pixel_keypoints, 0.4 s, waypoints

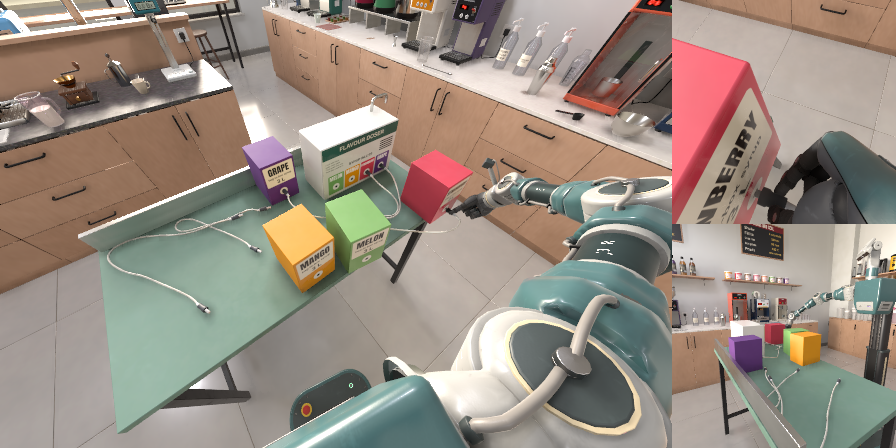R 431 -46 822, -65 39 65, 66 -13 74, 1, tips 14 36 124, 16 59 126, 7 45 62, -10 43 56, -22 42 51. Base. Camera 684, 0 -61 -80

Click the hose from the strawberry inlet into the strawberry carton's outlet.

R651458500615480504615480495t504519493i504479492m500500500r500500500l500500500 B500500500
